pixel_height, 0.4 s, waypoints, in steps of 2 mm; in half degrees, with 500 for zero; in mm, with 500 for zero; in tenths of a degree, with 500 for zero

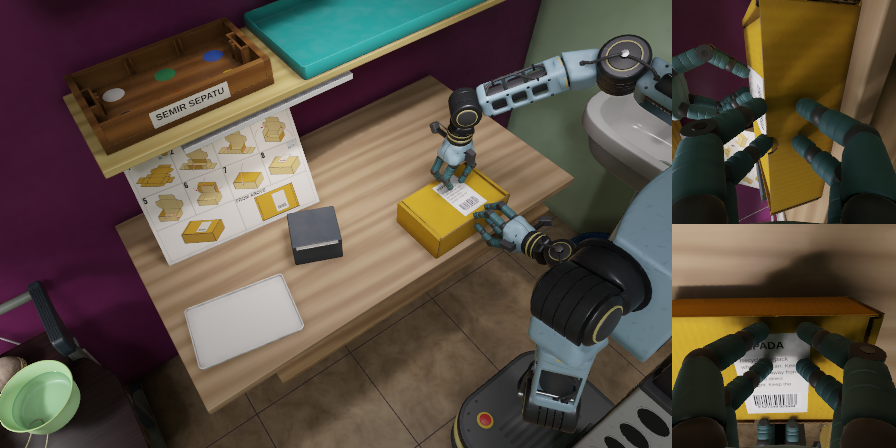R 239 934 886, -1 100 1, 82 1 58, 22, tips 19 -20 131, 19 18 131, -19 19 131, -19 -18 131. L 307 962 775, -55 31 78, 18 95 -25, 23, tips 19 18 131, 19 -21 132, -19 -18 131, -19 15 131. Base. Camera 1786, -4 78 63, 100 5 0

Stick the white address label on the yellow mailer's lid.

R450178424500500499506t500499501i500505502m500500501r500499501 L483219409500500500487t500501500i500507498m500502499r500501500 B500500500
